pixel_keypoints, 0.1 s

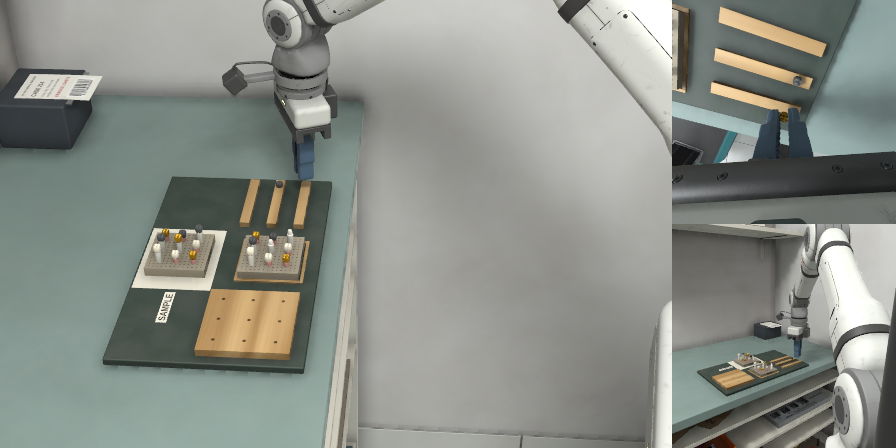R -44 -77 1411, 1 81 59, -30 -56 77, 8. Base. Camera 815, -2 -81 -58

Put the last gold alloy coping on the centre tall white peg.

R456302471462428473457414471 B500500500
